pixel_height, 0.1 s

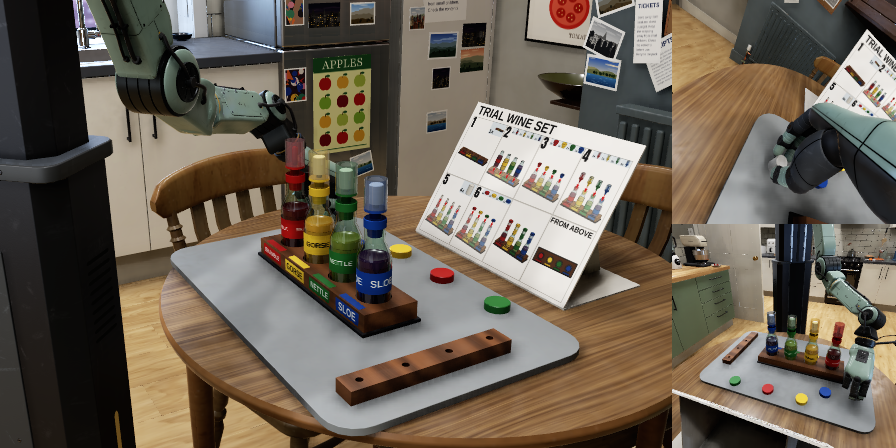R -29 530 1460, 0 100 0, 93 0 36, 16, tips 19 37 149, 31 71 150, 8 73 150, -13 49 80. Base. Camera 576, 0 35 94, 100 0 0

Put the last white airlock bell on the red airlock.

R320216046500500500484t501509498i499499499m500496499r500500497 B500500500
